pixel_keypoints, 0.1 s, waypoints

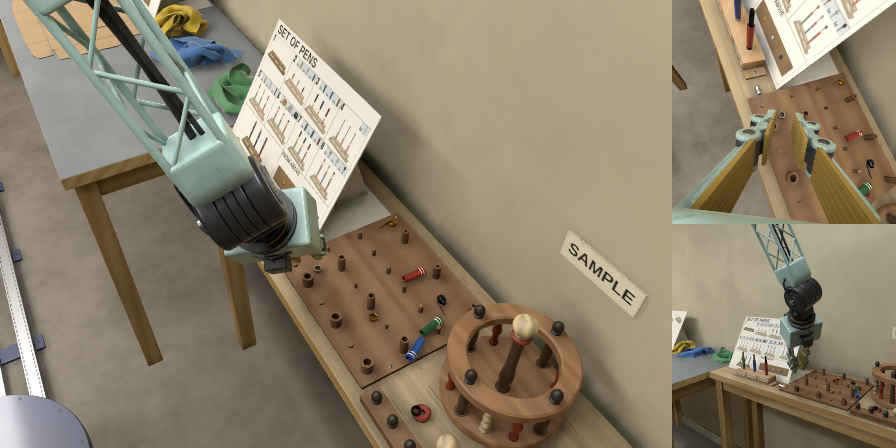R -53 44 1020, 17 20 96, 98 -14 -14, 25. Camera 869, 0 -71 -71

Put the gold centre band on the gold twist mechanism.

R484516501483561492509554496
